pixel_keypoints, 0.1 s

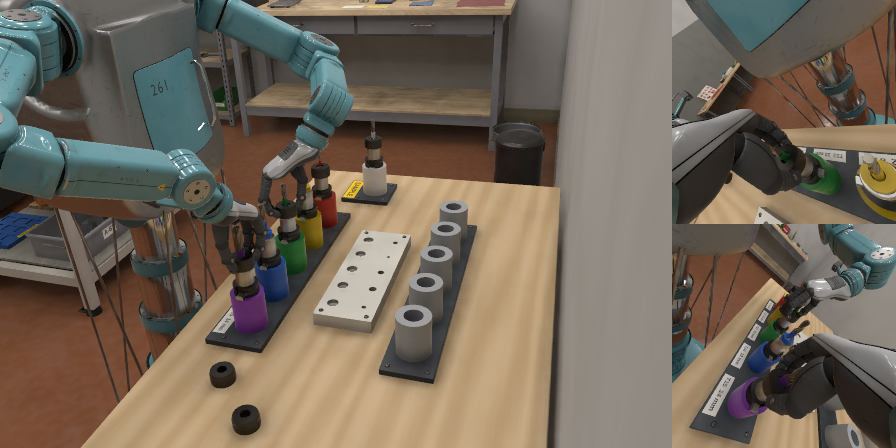R -162 60 1079, 6 88 46, 53 -42 74, 33, tips 14 22 124, 24 71 125, 6 71 125. L -98 -33 1244, 6 88 47, 90 -26 36, 33, tips 14 -23 124, 23 -71 125, 6 -71 125. Base. Camera 702, -6 -88 -47

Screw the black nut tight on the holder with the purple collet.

R395457501396556510414543493t503529491i498485496m499485495 L443389500459472494440475507t503470490i498515496m499514495 B500500500
